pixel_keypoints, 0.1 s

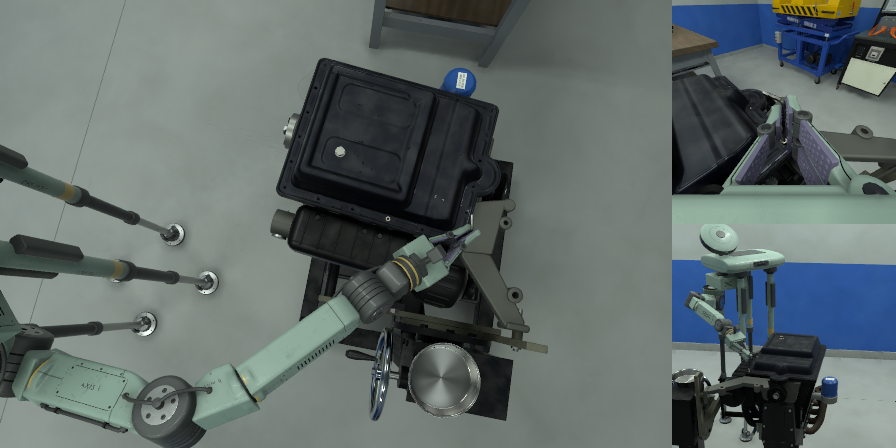R 252 21 876, 80 -43 41, 52 84 -14, 4. Camera 1885, 0 -17 -99

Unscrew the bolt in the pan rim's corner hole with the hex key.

R586562498625508499631519500
